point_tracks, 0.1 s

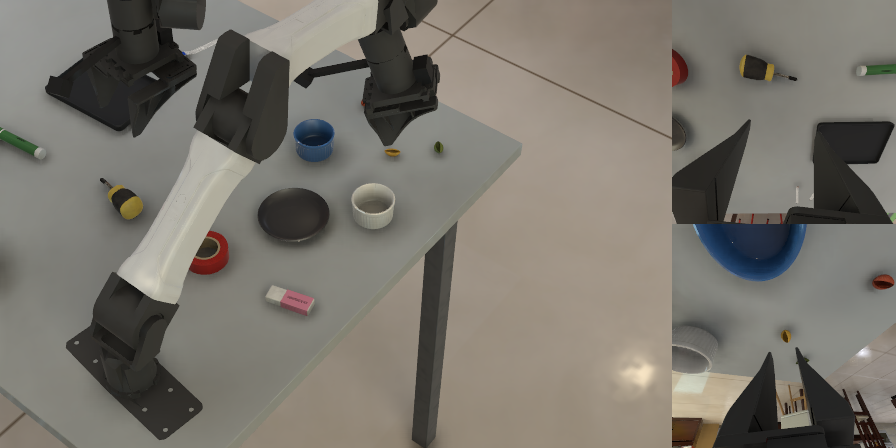R 73 -131 1604, 34 65 68, 11 -74 66, 27. L -297 -150 1536, -1 66 75, -68 -56 48, 75. Camera 1162, -1 -66 -75
0: (358.9, 68.6, 1.523)
1: (384.5, 142.7, 1.589)
2: (387.2, 120.0, 1.620)
10: (106.0, 45.8, 1.446)
11: (98.4, 96.1, 1.559)
12: (138.9, 131.7, 1.514)

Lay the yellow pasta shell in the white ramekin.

0: (359.9, 70.7, 1.528)
1: (385.7, 144.6, 1.593)
2: (388.9, 121.8, 1.624)
